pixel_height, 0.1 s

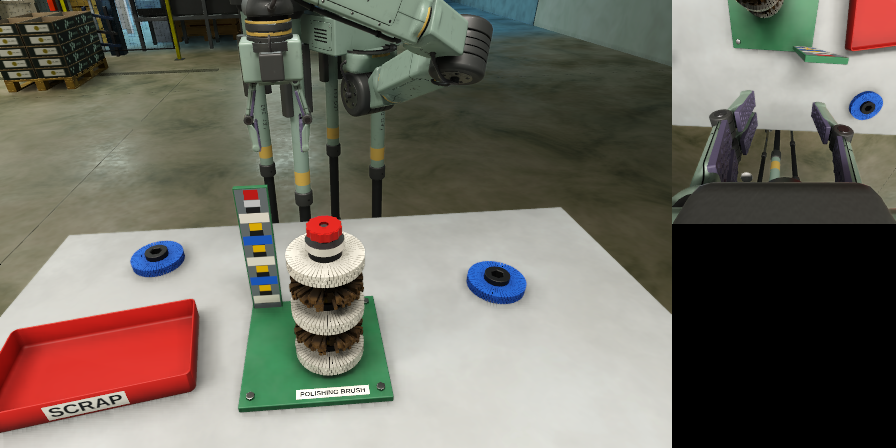R -95 241 628, 0 100 1, -99 0 -12, 62. Base. Camera 563, -1 54 84, 100 3 0

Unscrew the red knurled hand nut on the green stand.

R289148326499515499500 B500500500
